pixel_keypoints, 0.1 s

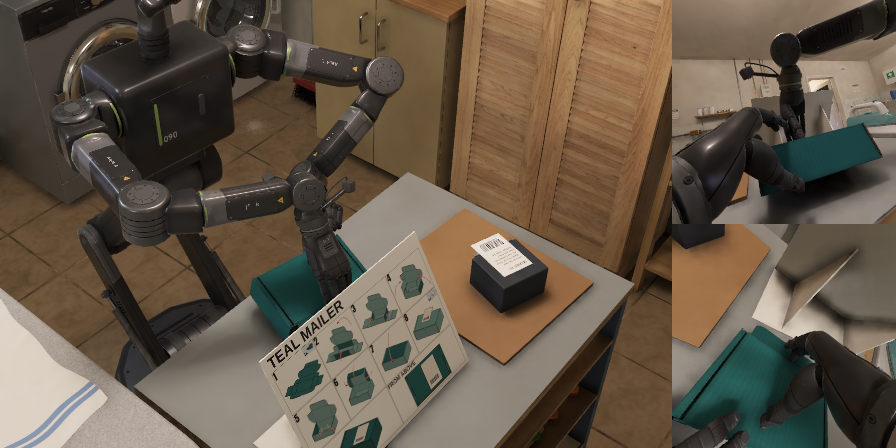R -14 120 1882, -14 61 78, 59 68 -43, 96, tips 15 -17 121, 21 105 124, 4 85 125, -12 106 121, -28 103 103. L -46 41 1962, -3 93 -37, -37 33 87, 88, tips 15 4 125, 24 -99 125, 6 -99 125, -10 -40 66, -21 -39 60. Base. Camera 2279, -1 -75 -66

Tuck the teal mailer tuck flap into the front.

R509562498481571498513636505t501505502i500501500m501522501r500500500l500501499 L480451500468538502487514499t501501500m500500500r500500500l500500500 B500500500
